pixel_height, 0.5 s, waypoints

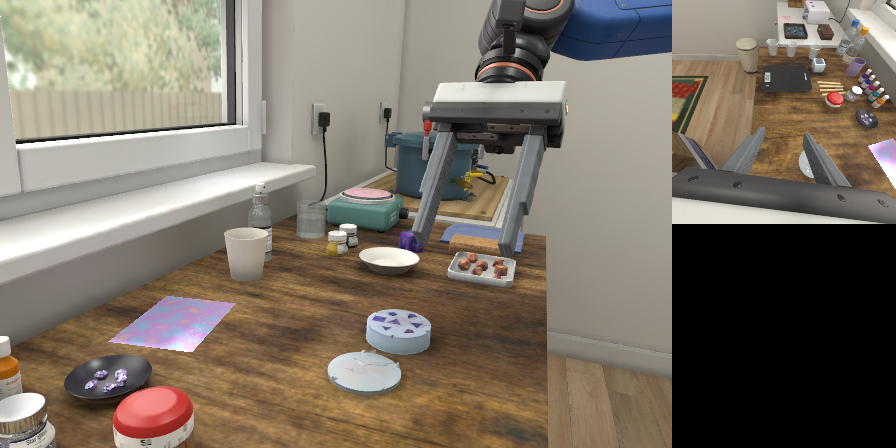R 126 127 465, -31 76 -57, -85 4 52, 70. Camera 314, 1 26 97, 100 -4 0

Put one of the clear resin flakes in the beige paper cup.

R396296085536465490500
